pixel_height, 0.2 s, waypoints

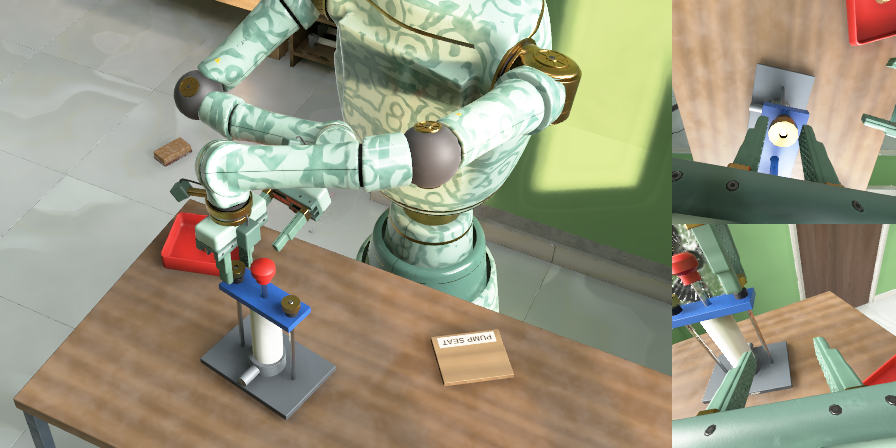R -114 1236 1226, -59 31 -75, -79 0 62, 64. L -147 1184 1099, 1 100 1, 62 -1 78, 35. Base. Camera 1394, 1 70 71, 100 -1 0

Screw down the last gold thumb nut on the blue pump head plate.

R262233158499500500500 L235266210500446500500 B500500500
